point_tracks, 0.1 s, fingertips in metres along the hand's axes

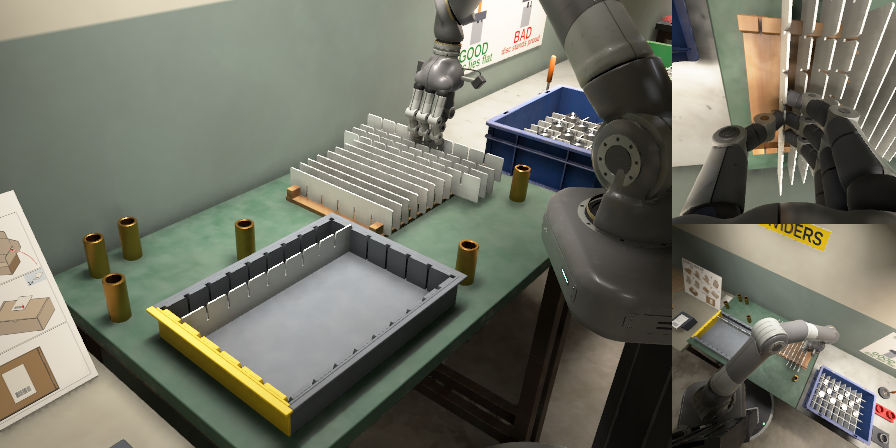R 220 -210 1474, -11 90 41, -66 24 -71, 0, tips 0 -11 176, 30 9 178, 0 9 178, -30 10 177. Base. Camera 1501, 2 -86 -51
0: (440.2, 79.6, 1.424)
1: (433.1, 131.1, 1.481)
2: (428.3, 132.3, 1.467)
3 thumb: (0.000, -0.011, 0.176)
4 index: (0.030, 0.009, 0.178)
5 middle: (0.000, 0.009, 0.178)
6 ring: (-0.030, 0.010, 0.177)
base: (0.000, 0.000, 0.000)

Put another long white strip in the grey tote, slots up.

0: (440.8, 63.6, 1.400)
1: (433.7, 116.6, 1.457)
2: (428.6, 117.6, 1.443)
3 thumb: (0.000, 0.012, 0.163)
4 index: (0.030, -0.004, 0.172)
5 middle: (0.000, -0.002, 0.173)
6 ring: (-0.030, 0.000, 0.173)
